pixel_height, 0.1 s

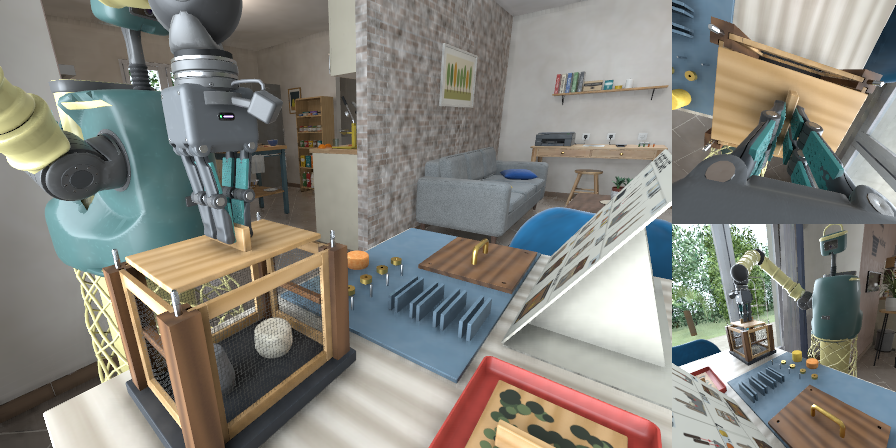R -131 105 360, 0 100 -1, -66 -1 -75, 9. Base. Camera 328, -1 29 96, 100 3 0

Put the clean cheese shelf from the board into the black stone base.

R228230214500499500491 B500500500
